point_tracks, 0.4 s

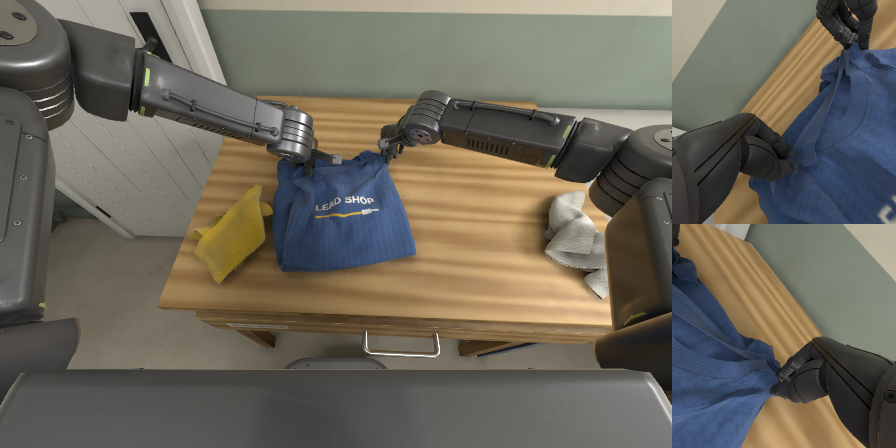R 127 -168 654, 0 54 84, -26 -82 52, 0, tips 13 32 106, 19 42 105, 4 40 106, -10 38 102, -23 40 92. L -64 -129 618, -8 53 84, -11 84 -54, 0, tips 13 -31 105, 18 -43 106, 3 -43 107, -11 -38 103, -24 -40 92. Base. Head 0 57. Camera 638, 0 -54 -84
0: (394.8, 113.9, 0.553)
1: (387.0, 159.0, 0.649)
2: (384.1, 153.6, 0.659)
3: (0.013, 0.032, 0.106)
4: (0.019, 0.042, 0.105)
5: (0.004, 0.040, 0.106)
6: (-0.010, 0.038, 0.102)
7: (-0.023, 0.040, 0.092)
10: (307.6, 126.3, 0.517)
11: (307.6, 171.9, 0.613)
12: (309.0, 165.9, 0.624)
13: (0.013, -0.031, 0.105)
14: (0.018, -0.043, 0.106)
15: (0.003, -0.043, 0.107)
16: (-0.011, -0.038, 0.103)
17: (-0.024, -0.040, 0.092)
base: (0.000, 0.000, 0.000)
head: (-0.001, 1.001)

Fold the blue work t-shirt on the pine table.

0: (395.9, 103.4, 0.539)
1: (387.8, 151.1, 0.635)
2: (384.9, 145.7, 0.645)
3: (0.014, 0.048, 0.100)
4: (0.017, 0.033, 0.102)
5: (0.004, 0.034, 0.104)
6: (-0.010, 0.039, 0.102)
10: (287.9, 111.1, 0.504)
11: (299.9, 160.6, 0.599)
12: (301.5, 154.6, 0.609)
13: (0.014, -0.046, 0.100)
14: (0.017, -0.034, 0.103)
15: (0.004, -0.037, 0.104)
16: (-0.011, -0.038, 0.102)
17: (-0.023, -0.040, 0.092)
